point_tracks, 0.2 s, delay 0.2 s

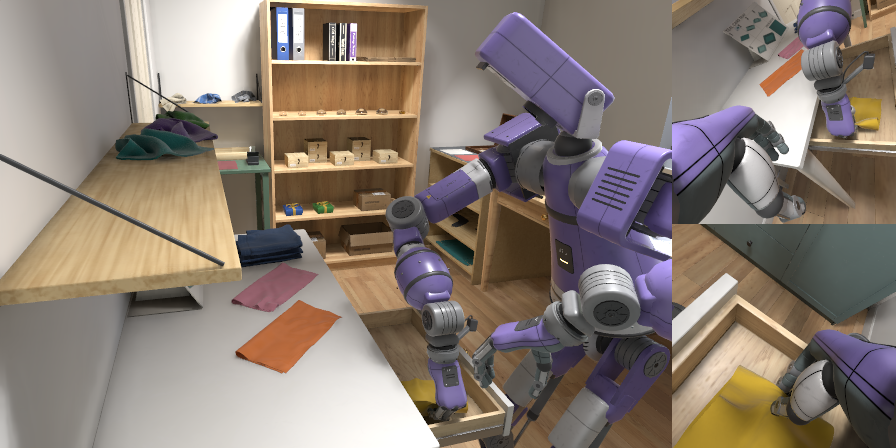R 234 407 1056, -13 72 68, 23 69 -69, 0, tips 15 36 125, 21 50 125, 2 48 125, -13 47 121. L 285 256 778, -2 94 34, 83 20 -52, 55, tips 15 -12 125, 21 -82 125, 4 -82 125, -13 -82 122. Base. Camera 1460, 2 -94 -33
0: (457.7, 380.2, 0.974)
1: (439.4, 402.9, 1.063)
2: (442.8, 411.6, 1.049)
3: (0.015, 0.036, 0.125)
4: (0.021, 0.050, 0.125)
5: (0.002, 0.048, 0.125)
6: (-0.013, 0.047, 0.121)
10: (521.6, 316.1, 0.738)
11: (534.6, 389.6, 0.758)
12: (487.6, 372.2, 0.798)
13: (0.015, -0.012, 0.125)
14: (0.021, -0.082, 0.125)
15: (0.004, -0.082, 0.125)
16: (-0.013, -0.082, 0.122)
base: (0.000, 0.000, 0.000)

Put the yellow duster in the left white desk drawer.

0: (456.3, 377.8, 0.977)
1: (437.6, 398.7, 1.069)
2: (444.1, 414.2, 1.043)
3: (0.015, 0.029, 0.125)
4: (0.020, 0.064, 0.126)
5: (0.003, 0.063, 0.125)
6: (-0.013, 0.064, 0.122)
10: (521.5, 316.0, 0.738)
11: (534.5, 389.5, 0.758)
12: (487.7, 372.2, 0.798)
14: (0.022, -0.082, 0.125)
